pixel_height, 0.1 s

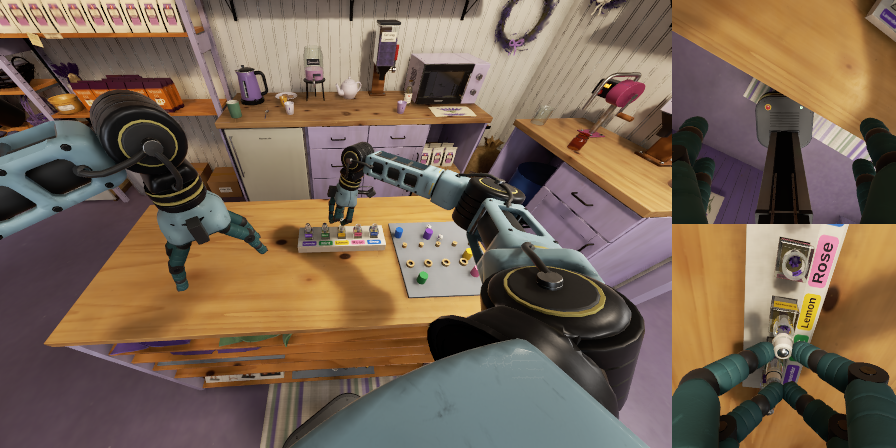R 4 515 506, -24 97 -6, 21 0 -98, 11, tips 19 -14 130, 19 13 131, -19 5 131, -19 -7 131. L -199 323 224, 0 100 0, 84 0 54, 112, tips 19 66 131, 19 -66 131, -19 -66 131, -19 66 131. Head -33 47. Camera 636, 0 73 68, 100 0 0

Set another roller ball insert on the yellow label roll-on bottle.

R336219118500500500489t500504498i500493497m500492496r500507497 L220256313500500500500
